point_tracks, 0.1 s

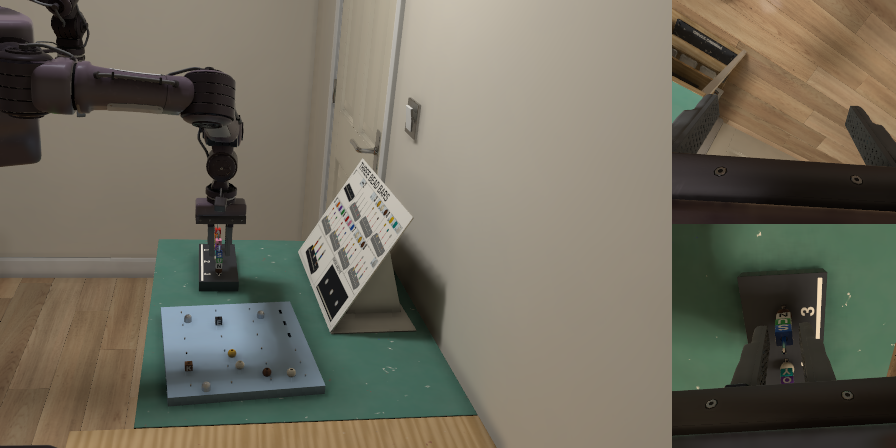R -269 60 1661, -9 93 36, -97 0 -23, 25. L -679 -301 1859, -9 93 36, -61 -33 72, 110. Base. Camera 764, 8 -93 -36
0: (220.0, 200.2, 1.618)
1: (228.3, 249.1, 1.666)
2: (208.5, 249.2, 1.656)
10: (69.7, 59.1, 1.816)
11: (63.3, 100.9, 1.906)
12: (80.8, 111.7, 1.812)
base: (0.000, 0.000, 0.000)

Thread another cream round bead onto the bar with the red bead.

0: (220.2, 195.1, 1.613)
1: (228.5, 244.4, 1.661)
2: (208.6, 244.4, 1.651)
10: (69.4, 59.1, 1.816)
11: (63.1, 100.8, 1.905)
12: (80.6, 111.7, 1.812)
